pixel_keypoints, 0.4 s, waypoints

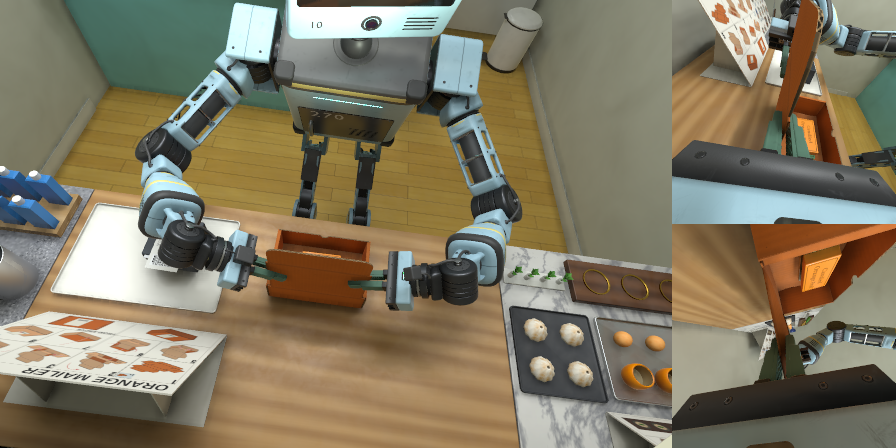R -119 106 778, 84 33 43, 9 -87 48, 7. L 40 119 763, -94 4 33, 13 -86 49, 7. Base. Camera 898, 8 -50 -86

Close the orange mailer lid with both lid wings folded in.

R392548500444579502446566497 L574583500517575498516588502 B500500500
